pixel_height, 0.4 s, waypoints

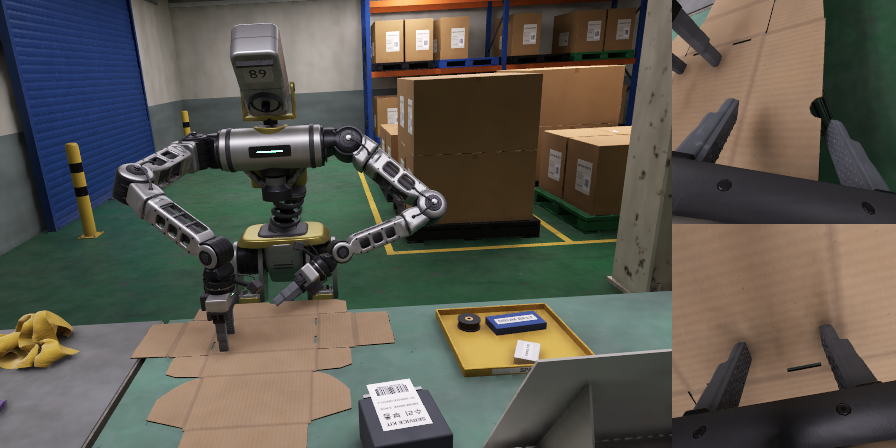R -281 572 984, 0 100 0, 3 0 -100, 64. L -176 572 1150, -78 52 -35, -2 55 84, 80. Base. Camera 587, -2 30 95, 100 5 0

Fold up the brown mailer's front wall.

R226340005499500500501 L273299034510496493500 B500500500
